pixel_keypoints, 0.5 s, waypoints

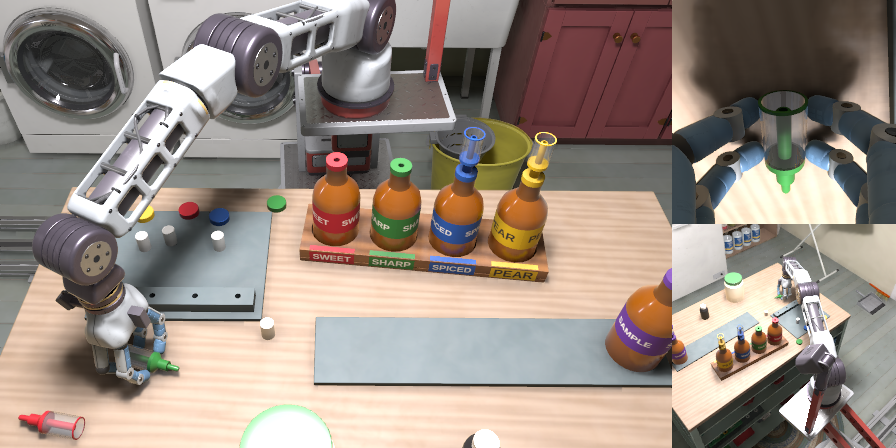R -304 208 958, 10 70 70, 29 -70 66, 30, tips 18 -23 147, 18 23 147, -18 23 147, -18 -23 147. Base. Camera 862, 1 -68 -73

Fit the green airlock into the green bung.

R277627500300708507309686492t500526489i500463482m500463482r500537482 B500500500
